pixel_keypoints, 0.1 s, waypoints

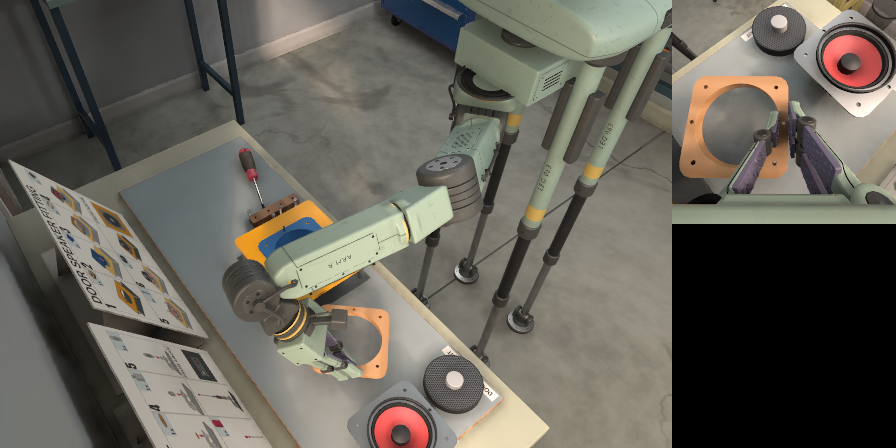R 18 236 926, 57 58 58, -10 75 -65, 10. Base. Camera 921, 0 -66 -75

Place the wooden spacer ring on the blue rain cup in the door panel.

R467658498510699495509716502 B500500500
